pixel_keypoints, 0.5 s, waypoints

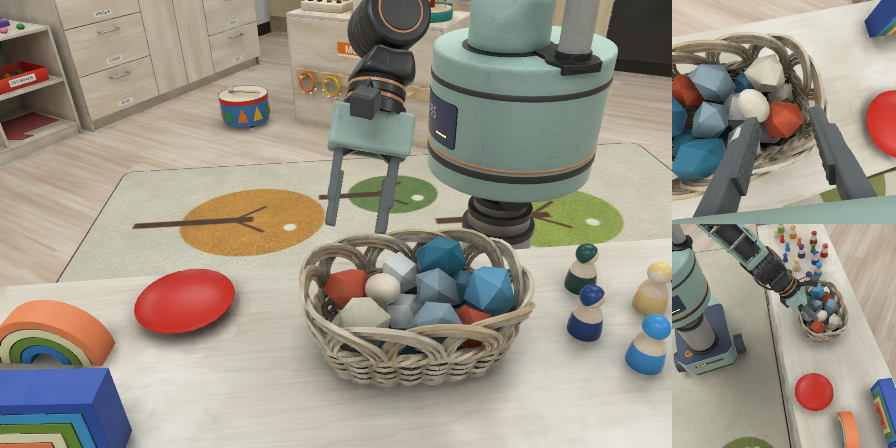R 21 6 584, -16 98 -7, -99 -16 -3, 43. Camera 450, -4 -84 -53

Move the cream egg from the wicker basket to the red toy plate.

R546339495572505518517504495
